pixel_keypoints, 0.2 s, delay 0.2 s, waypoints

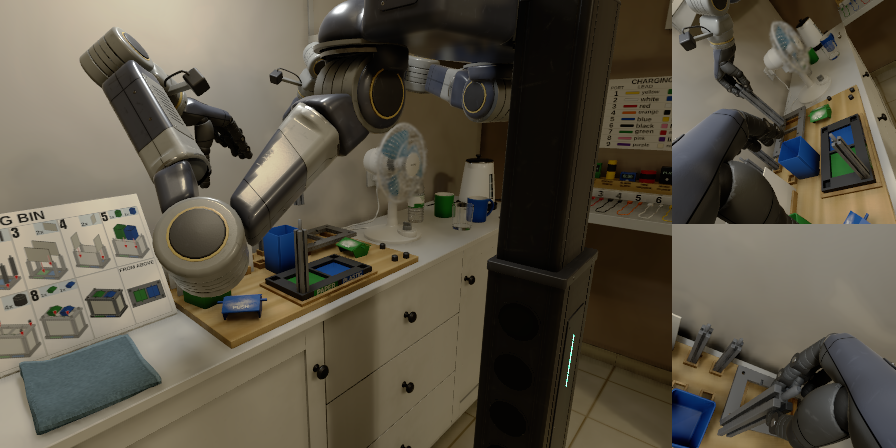R -111 -206 1097, 2 97 23, -54 -18 82, 21, tips 15 34 124, 22 63 127, 4 75 125, -12 76 122, -28 78 110. L -197 -104 728, 16 83 53, -43 54 -72, 96, tips 15 12 123, 21 -106 124, 4 -106 125, -13 -107 122, -28 -104 102. Base. Camera 449, -2 -96 -27

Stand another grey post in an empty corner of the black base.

R491317478495386473490387464t503516495i499487496m500500500l500500500 L368314501369435500409393501 B500500500
